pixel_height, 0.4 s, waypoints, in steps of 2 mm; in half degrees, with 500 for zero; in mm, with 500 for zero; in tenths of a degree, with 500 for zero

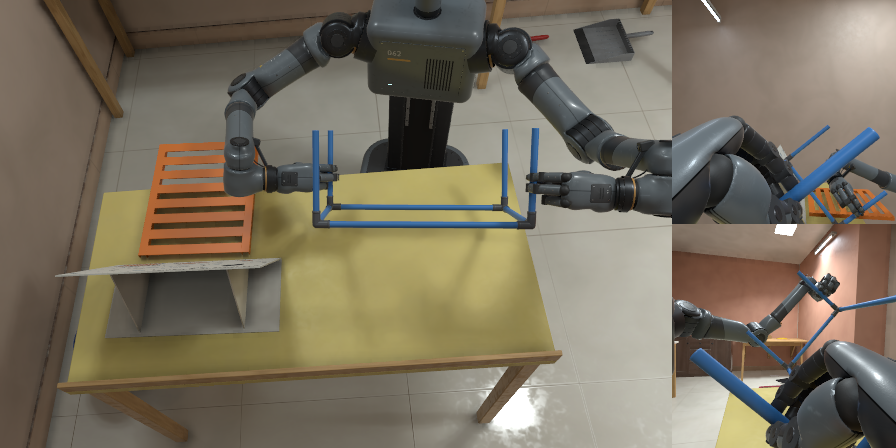R -89 1130 807, 63 64 44, 77 -48 -42, 7, tips 17 35 123, 25 58 125, 6 58 125, -14 43 56. L 328 917 615, -66 57 49, 75 55 38, 7, tips 17 -34 123, 24 -58 124, 6 -57 124, -14 -43 56. Base. Camera 2051, -5 86 50, 100 6 0

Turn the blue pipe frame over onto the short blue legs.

R325187459451507505493t505530486i499484494m500485492r500500500 L535153589451506505493t503472488i499516493m500512493r500500500 B500500500
